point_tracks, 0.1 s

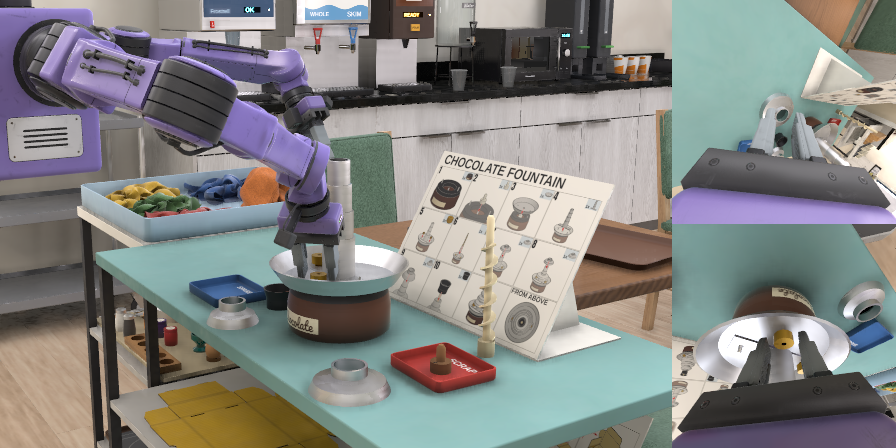R -30 74 1518, 10 79 61, -97 -5 22, 40. L -30 -139 1949, 36 91 -20, 57 -38 -73, 26. Base. Camera 537, 0 -97 -23
0: (308.4, 209.9, 1.445)
1: (334.8, 269.6, 1.512)
2: (299.0, 267.3, 1.525)
10: (300.6, 106.1, 1.973)
11: (326.9, 152.1, 1.932)
12: (314.7, 161.6, 1.966)
base: (0.000, 0.000, 0.000)

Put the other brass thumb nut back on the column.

0: (308.5, 215.0, 1.448)
1: (334.9, 274.2, 1.514)
2: (299.2, 271.9, 1.528)
10: (300.6, 106.1, 1.973)
11: (326.8, 152.1, 1.933)
12: (314.7, 161.6, 1.966)
